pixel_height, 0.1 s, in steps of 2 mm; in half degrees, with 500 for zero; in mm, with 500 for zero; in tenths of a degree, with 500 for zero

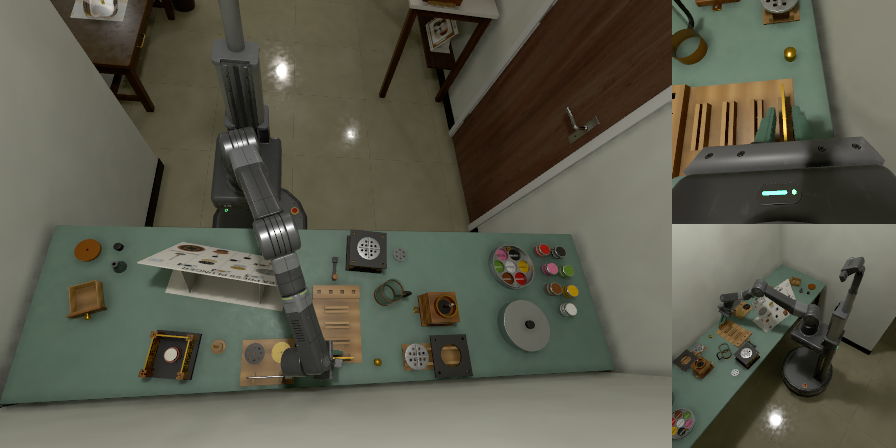R 174 1132 -27, 65 76 2, 3 0 -100, 22. Base. Camera 2003, 13 92 37, 99 -14 0

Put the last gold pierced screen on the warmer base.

R339357430500500500500 B500500500
